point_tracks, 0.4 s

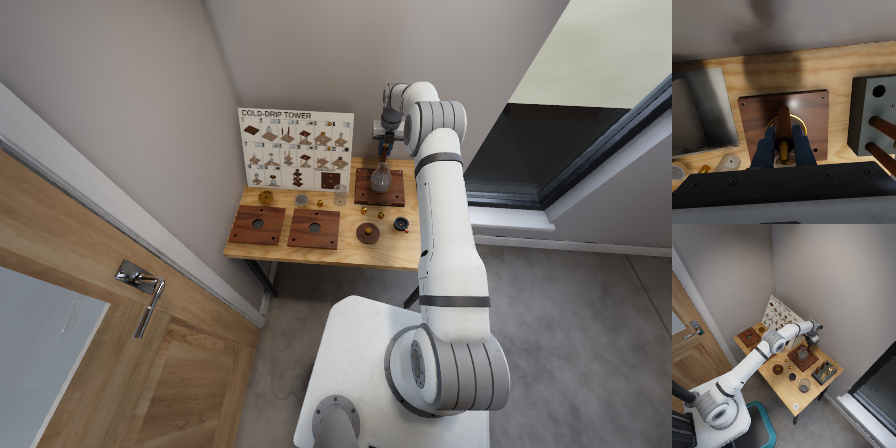R 185 -276 984, 0 52 86, 100 7 -4, 21. Camera 844, 0 -52 -86
0: (389.2, 123.8, 0.881)
1: (378.1, 150.2, 0.985)
2: (388.9, 150.8, 0.983)

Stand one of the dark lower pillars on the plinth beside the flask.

0: (388.7, 126.1, 0.890)
1: (378.4, 152.1, 0.994)
2: (387.9, 152.6, 0.992)
